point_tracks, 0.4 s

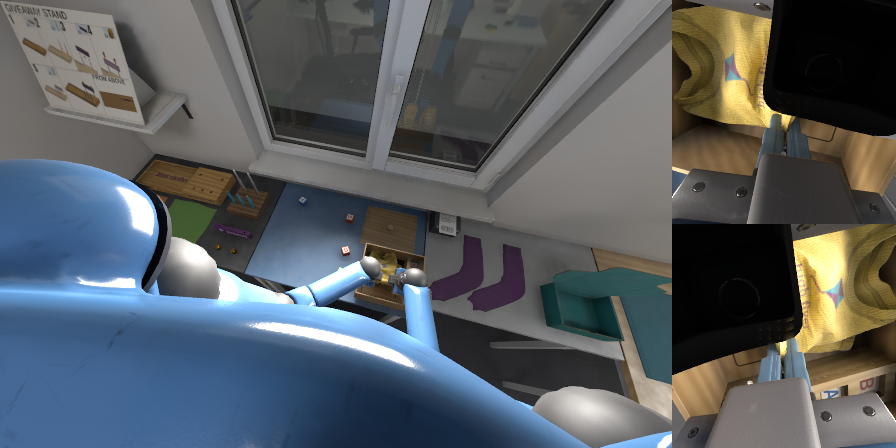R 239 246 930, -6 30 95, 26 -92 30, 8. L 145 223 941, 16 35 92, -26 92 -30, 7. Base. Camera 986, 0 -48 -88
0: (402.6, 280.8, 0.816)
1: (392.0, 285.6, 0.926)
2: (393.2, 278.9, 0.934)
10: (369.0, 271.9, 0.830)
11: (368.8, 279.4, 0.937)
12: (370.2, 272.9, 0.945)
base: (0.000, 0.000, 0.000)

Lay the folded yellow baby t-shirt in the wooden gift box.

0: (401.9, 283.2, 0.816)
1: (391.1, 289.2, 0.923)
2: (392.3, 282.7, 0.933)
10: (368.3, 274.1, 0.831)
11: (368.0, 282.6, 0.935)
12: (369.2, 276.8, 0.943)
